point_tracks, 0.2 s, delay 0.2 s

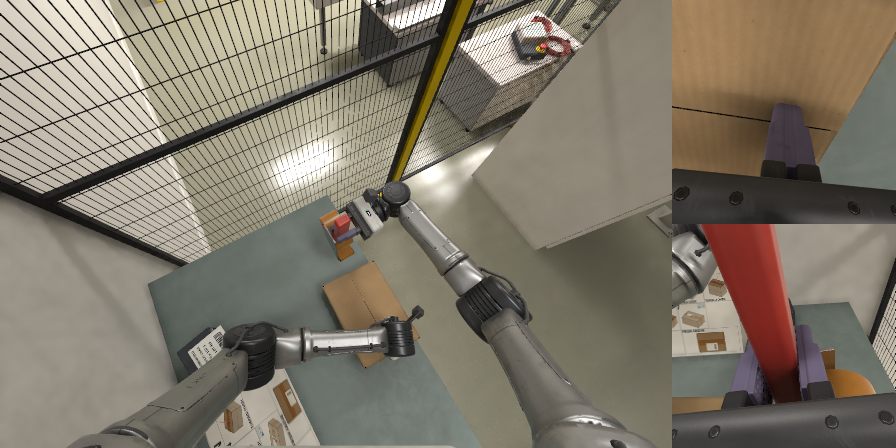R 6 23 696, -85 50 -14, -52 -83 22, 22. L 143 327 804, 0 36 93, 49 81 -32, 0. Base. Head 0 69. Camera 1844, 0 -36 -93
0: (377.2, 208.7, 0.712)
1: (341.6, 239.4, 0.692)
2: (332.9, 225.4, 0.701)
10: (392.2, 337.0, 0.692)
11: (386.3, 339.5, 0.801)
12: (382.5, 333.0, 0.807)
base: (0.000, 0.000, 0.000)
head: (-0.001, 1.199)

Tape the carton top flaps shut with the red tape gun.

0: (373.5, 224.0, 0.774)
1: (337.5, 246.9, 0.749)
2: (333.9, 240.7, 0.756)
10: (391.4, 336.7, 0.696)
11: (385.6, 339.2, 0.805)
12: (381.8, 332.7, 0.811)
